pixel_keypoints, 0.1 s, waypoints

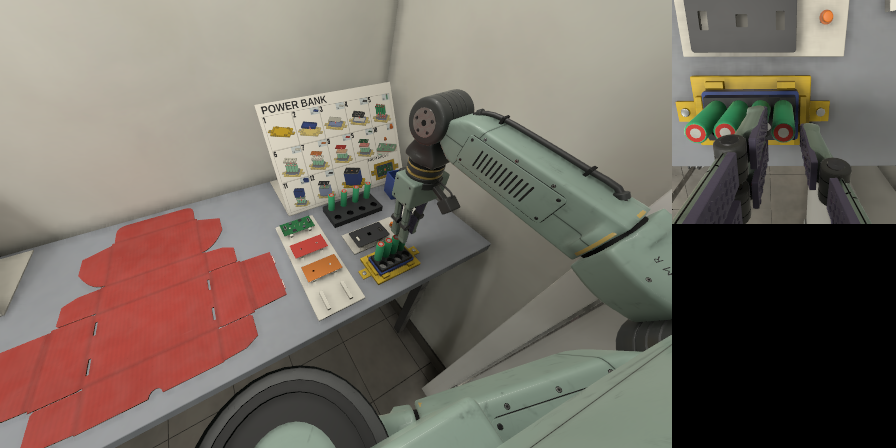R 158 10 538, 0 69 72, 89 -33 31, 23. Base. Head -22 46. Camera 489, 0 -70 -72

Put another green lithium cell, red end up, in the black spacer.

R577433490556504491573492495 B500500500 E501500
